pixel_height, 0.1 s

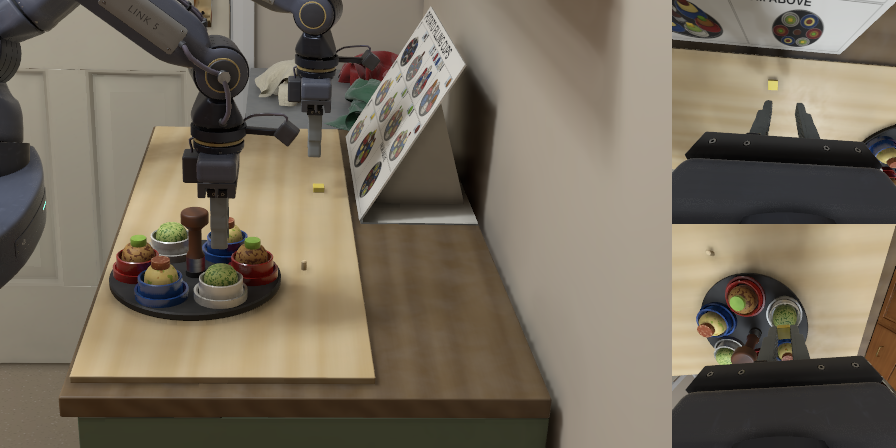R -132 571 1287, 0 100 0, 4 0 -100, 18. L -17 583 1690, 0 100 0, 3 0 -100, 33. Base. Camera 682, 1 39 92, 100 -3 0

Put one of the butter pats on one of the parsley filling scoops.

R219235110501501501498 L319146090500500500500 B500500500
